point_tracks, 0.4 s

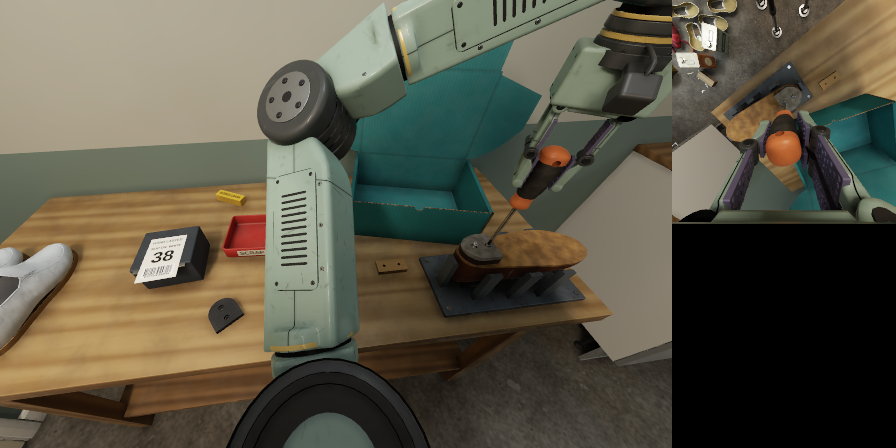R 289 -72 341, 2 68 74, -87 -35 35, 32. Base. Head -4 46. Camera 499, 0 -69 -72
0: (610.4, 76.3, 0.252)
1: (563.2, 177.4, 0.332)
2: (519.7, 167.0, 0.350)
base: (0.000, 0.000, 0.000)
head: (-0.068, 0.804)

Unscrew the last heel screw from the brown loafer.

0: (608.6, 80.3, 0.256)
1: (552.6, 171.3, 0.348)
2: (526.9, 176.4, 0.341)
head: (-0.071, 0.802)
